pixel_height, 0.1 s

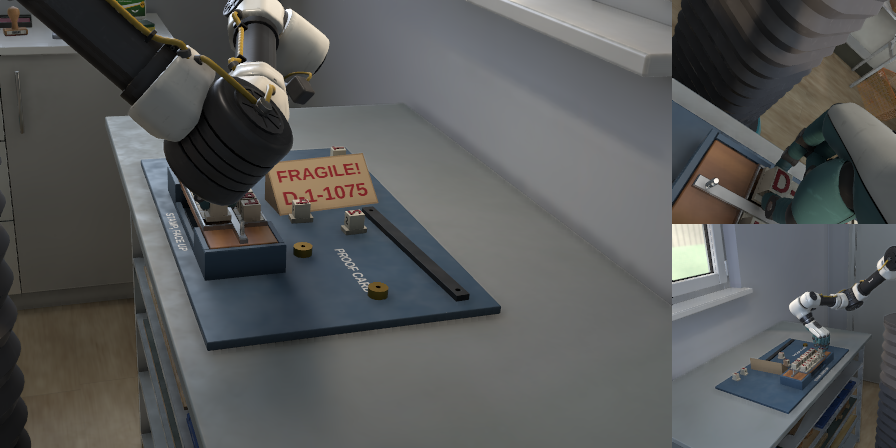R -135 456 1083, 0 100 0, -95 0 -30, 10, tips 15 28 124, 15 61 125, 6 45 63, -10 43 56, -22 42 51. Base. Camera 548, 2 41 91, 100 -5 0

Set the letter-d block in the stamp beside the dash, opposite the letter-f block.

R215202086500500500490t502515496i502486495m500500500r500500500l500500500
